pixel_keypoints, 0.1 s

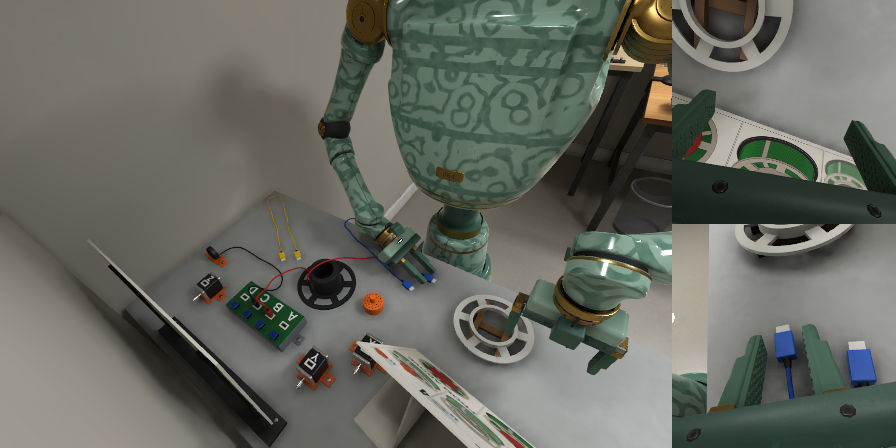R 231 130 817, 69 71 -16, -69 56 -46, 32. L 353 200 523, 13 72 68, 79 34 -51, 110. Base. Camera 697, -13 -72 -68

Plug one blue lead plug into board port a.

R555524500590570491585577509 L740619500 B500500500
